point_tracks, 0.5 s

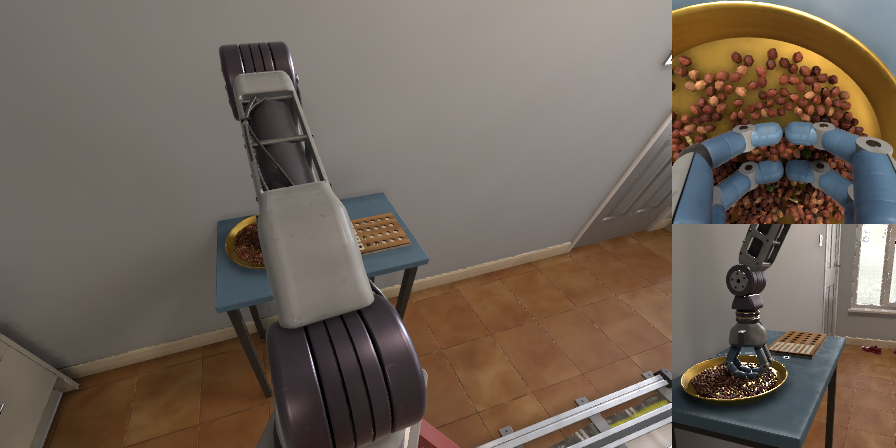R -197 69 983, -4 76 65, 40 61 -69, 2, tips 18 -8 130, 18 9 130, -18 9 130, -18 -9 130. Head -69 42. Camera 707, 0 -75 -66
0: (272.8, 215.8, 0.905)
1: (275.5, 241.3, 0.990)
2: (277.2, 245.5, 0.975)
3: (0.018, -0.008, 0.130)
4: (0.018, 0.009, 0.130)
5: (-0.018, 0.009, 0.130)
6: (-0.018, -0.009, 0.130)
head: (-1.198, 0.727)

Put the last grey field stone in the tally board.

0: (272.9, 216.1, 0.906)
1: (275.4, 241.4, 0.992)
2: (277.3, 246.2, 0.975)
3: (0.018, -0.010, 0.131)
4: (0.018, 0.011, 0.131)
5: (-0.018, 0.001, 0.130)
6: (-0.018, 0.000, 0.131)
